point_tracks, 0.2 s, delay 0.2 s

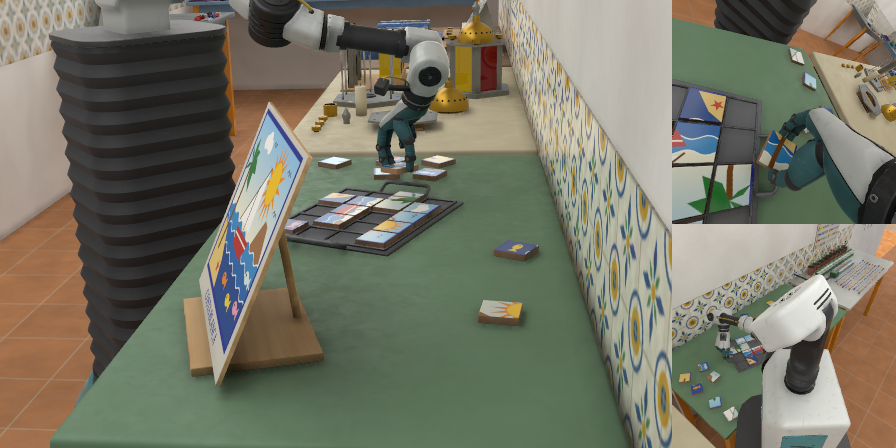R 127 -122 1911, 10 97 22, -54 -14 83, 51, tips 14 13 125, 24 79 125, 6 79 125, -10 43 56, -22 42 51. Base. Camera 1341, -4 -95 -31
0: (392.8, 103.9, 1.884)
1: (408.4, 164.4, 1.881)
2: (387.6, 161.4, 1.941)
3: (0.014, 0.013, 0.125)
4: (0.024, 0.079, 0.125)
5: (0.006, 0.079, 0.125)
6: (-0.010, 0.043, 0.056)
7: (-0.022, 0.042, 0.051)
base: (0.000, 0.000, 0.000)

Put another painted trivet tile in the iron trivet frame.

0: (370.5, 114.7, 1.850)
1: (391.0, 173.8, 1.864)
2: (366.7, 174.3, 1.895)
3: (0.015, 0.027, 0.123)
4: (0.023, 0.071, 0.124)
5: (0.006, 0.073, 0.124)
7: (-0.021, 0.041, 0.052)
